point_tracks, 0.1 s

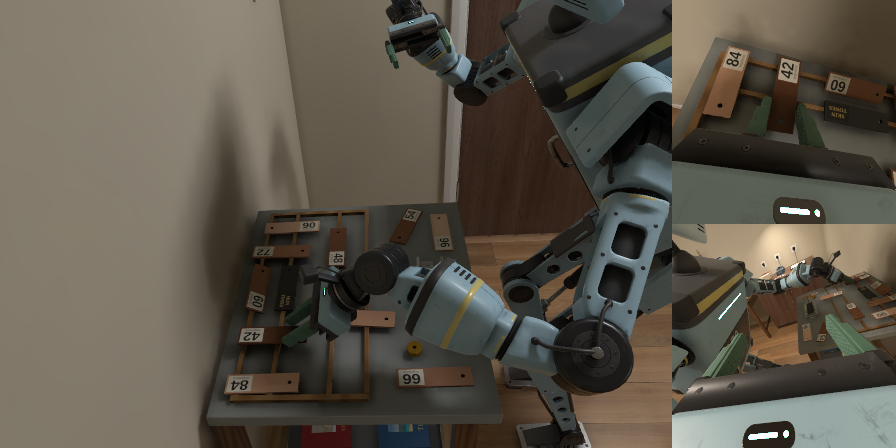R 193 -382 1229, 11 73 -68, -96 25 12, 110. L -76 180 934, -70 54 46, 3 -63 78, 35. Base. Camera 754, -9 -78 -62
0: (409.9, 27.9, 1.311)
1: (449.0, 45.3, 1.222)
2: (392.5, 61.9, 1.237)
10: (340.5, 294.6, 0.878)
11: (292.4, 316.0, 0.955)
12: (289.3, 340.8, 0.912)
base: (0.000, 0.000, 0.000)

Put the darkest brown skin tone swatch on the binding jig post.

0: (410.0, 27.9, 1.311)
1: (449.1, 45.2, 1.221)
2: (392.7, 61.9, 1.237)
10: (347.5, 296.9, 0.859)
11: (299.4, 319.9, 0.934)
12: (296.6, 329.0, 0.919)
